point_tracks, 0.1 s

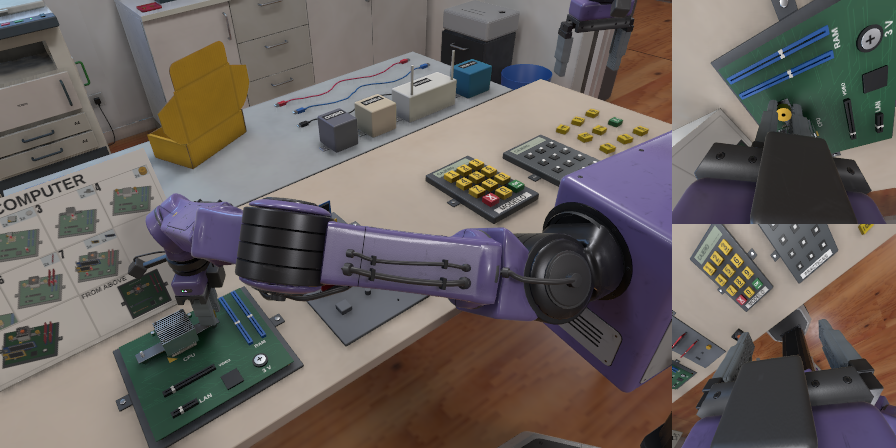R 484 -307 965, 8 78 62, 99 -12 2, 94. L -231 162 911, 8 78 62, -3 62 -78, 20. Base. Camera 718, -8 -78 -62
0: (601.6, -1.6, 0.890)
1: (556.9, 67.4, 0.964)
2: (615.1, 60.9, 0.966)
10: (191.2, 263.7, 0.837)
11: (205.7, 320.4, 0.895)
12: (210.8, 303.5, 0.927)
base: (0.000, 0.000, 0.000)

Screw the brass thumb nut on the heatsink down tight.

0: (601.9, -1.7, 0.890)
1: (557.1, 67.4, 0.964)
2: (615.3, 60.9, 0.965)
10: (190.7, 263.6, 0.836)
11: (204.7, 322.8, 0.890)
12: (211.0, 301.3, 0.930)
